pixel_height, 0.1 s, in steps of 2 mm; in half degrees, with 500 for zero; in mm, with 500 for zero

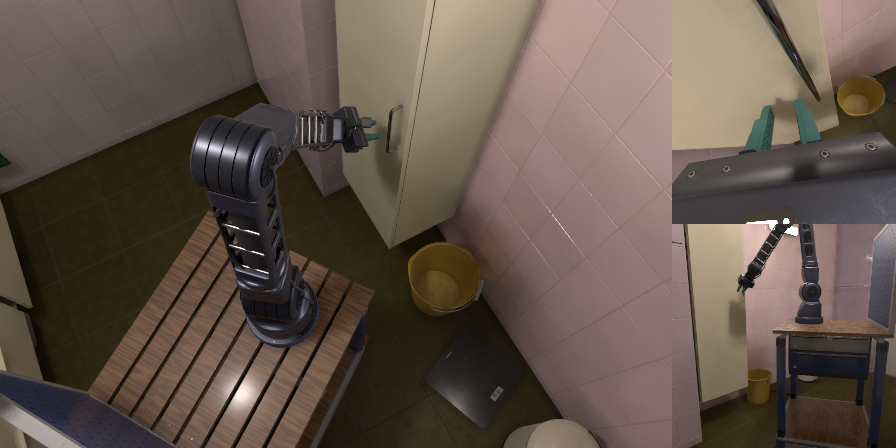R 59 1257 825, 64 65 40, 30 27 -92, 28. Camera 2316, -3 92 40, 100 3 0

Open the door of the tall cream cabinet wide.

R372133532484510484500
